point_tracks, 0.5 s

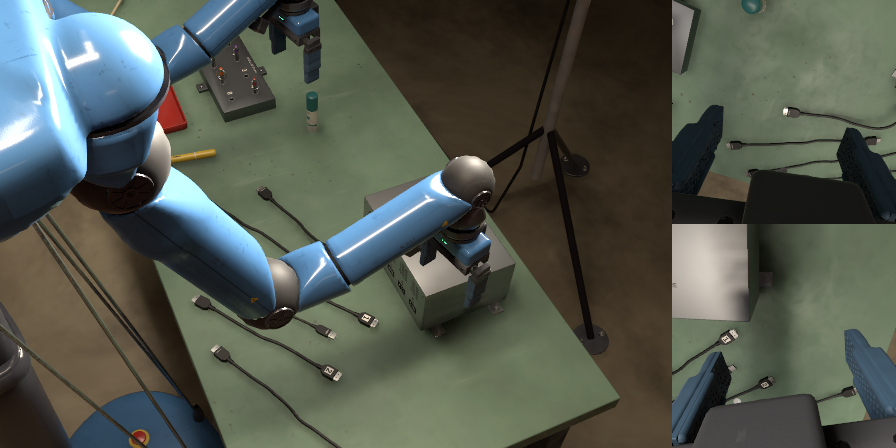R 182 85 1389, -1 64 77, 61 61 -50, 94. L -77 -306 1630, -1 64 77, 61 61 -50, 94. Base. Camera 1335, 1 -64 -77
0: (458.0, 228.5, 1.297)
1: (425.2, 253.7, 1.418)
2: (473.7, 299.7, 1.361)
10: (292.2, 6.3, 1.538)
11: (312.2, 75.6, 1.602)
12: (276.3, 44.0, 1.659)
base: (0.000, 0.000, 0.000)

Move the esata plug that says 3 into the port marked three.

0: (430.1, 216.7, 1.326)
1: (411.9, 248.0, 1.439)
2: (440.6, 277.6, 1.401)
10: (291.5, 6.5, 1.535)
11: (311.6, 75.9, 1.599)
12: (275.7, 44.1, 1.656)
